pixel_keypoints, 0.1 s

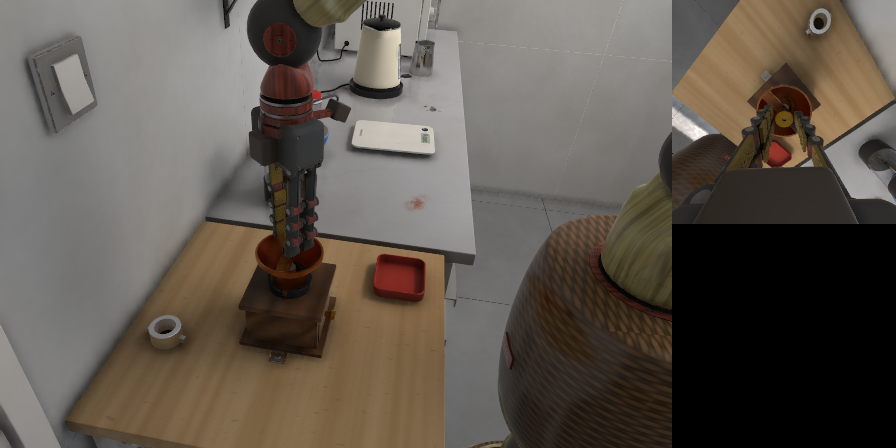R -66 11 714, -4 81 58, -65 -47 61, 34. Camera 608, 4 -81 -58

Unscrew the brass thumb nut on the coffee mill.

R451399501455528493451494508
